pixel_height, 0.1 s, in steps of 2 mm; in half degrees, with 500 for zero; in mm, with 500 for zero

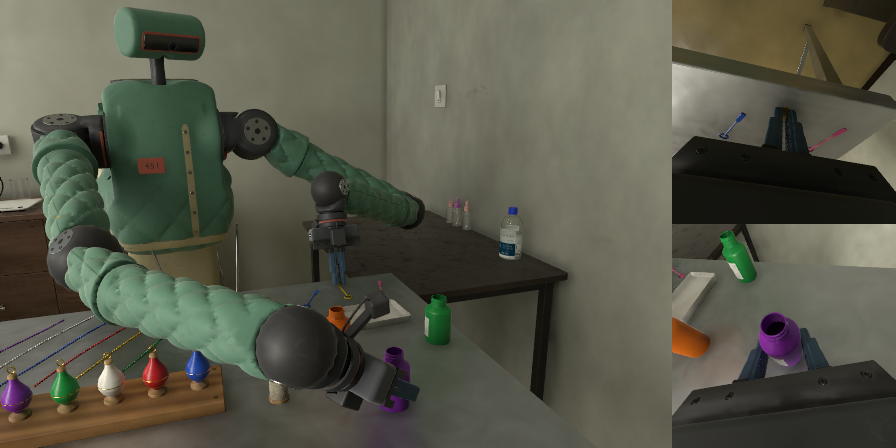R 73 378 584, 58 59 55, 69 0 -72, 42. L -3 393 1034, 8 95 -30, 97 0 26, 6. Camera 1208, -1 25 97, 100 2 0

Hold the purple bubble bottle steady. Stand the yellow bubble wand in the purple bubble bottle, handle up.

R395383415500500500494 L338278407500500500494
